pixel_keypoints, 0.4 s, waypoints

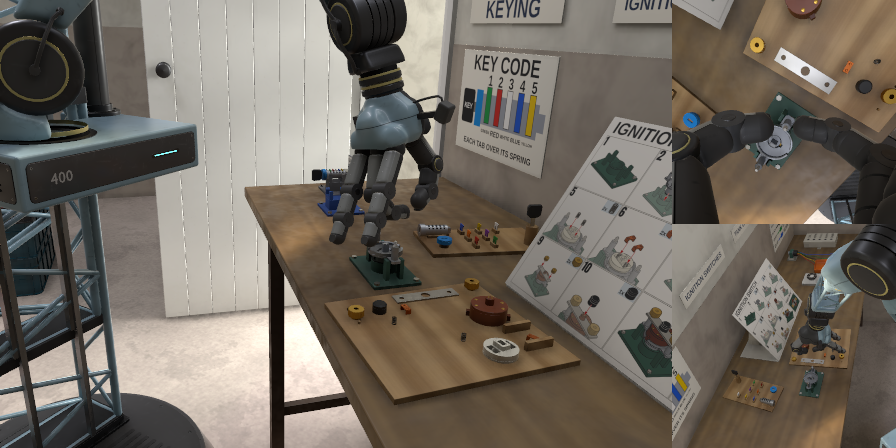R 111 -18 819, 26 93 27, -68 37 -63, 16, tips 0 -21 158, 30 125 157, 0 18 160, -30 125 157. Camera 376, 3 -94 -33

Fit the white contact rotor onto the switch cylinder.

R576385419609501420605516399t500500500i500500500m500500500r500500500
